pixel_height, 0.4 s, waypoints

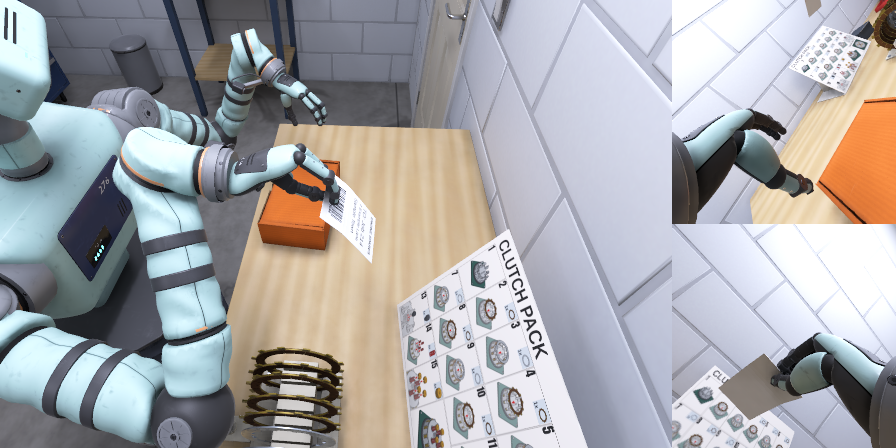R -13 335 324, 74 67 -5, 67 -74 -5, 0, tips 13 35 104, 17 44 105, 4 43 106. L -75 532 754, 32 93 -19, -79 38 48, 69, tips 13 1 104, 17 -79 105, 4 -80 105. Base. Camera 745, -1 77 64, 100 1 0

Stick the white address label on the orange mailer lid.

R324183413500500500500t501509496i500494498m500496498 L306120213500500500501t500500500i500500500m500500500 B500500500
